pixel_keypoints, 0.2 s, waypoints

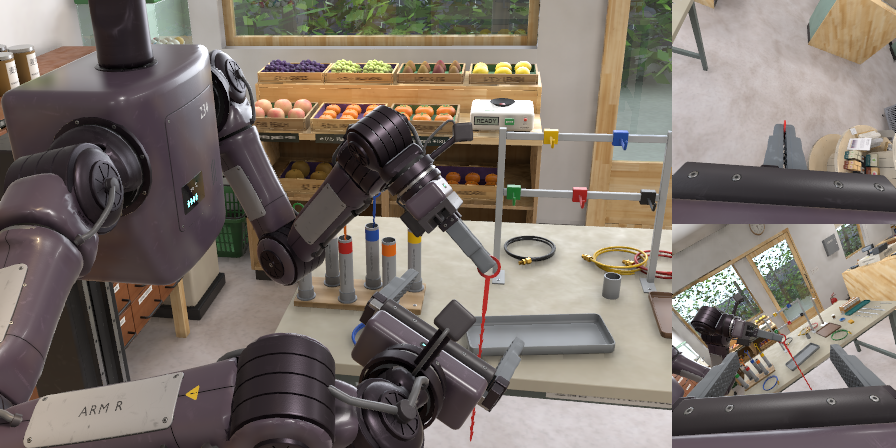R 119 89 738, 46 -32 83, 81 53 -24, 110. L 190 48 975, 64 76 -6, -23 12 -97, 1. Base. Camera 1723, -4 -91 -42

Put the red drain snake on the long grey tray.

R573725501564580500678693501 L585451507646557510646554506 B500500500
